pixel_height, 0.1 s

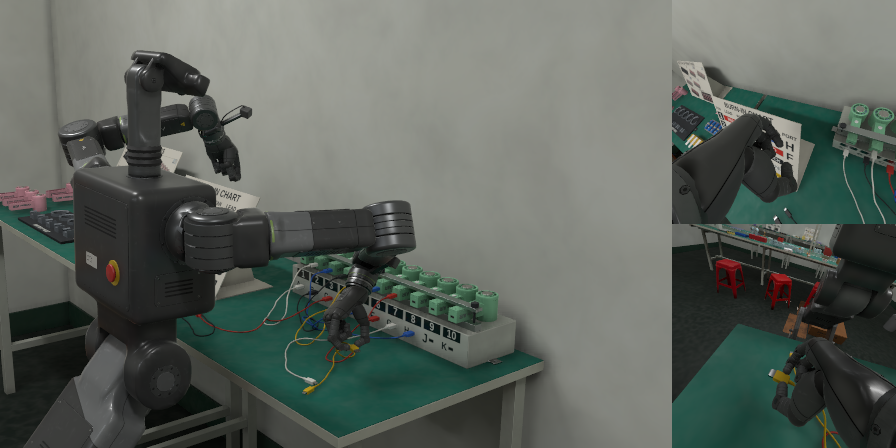R 44 703 1690, 20 92 -35, -84 -2 -54, 4, tips 18 33 106, 18 60 108, 7 44 64, -10 43 57, -22 41 52. L -254 455 2231, 27 96 -11, -5 -10 -99, 13, tips 17 -27 107, 17 -67 108, 7 -43 74, -10 -40 66, -22 -40 59. Base. Camera 776, 0 25 97, 100 -1 0

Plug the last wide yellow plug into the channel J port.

R362347073499468499496t500503498i501494496m500500500r500500500l500500500 L236181321500500500501t500500500i500500500m500500500r500500500l500500500 B500500500
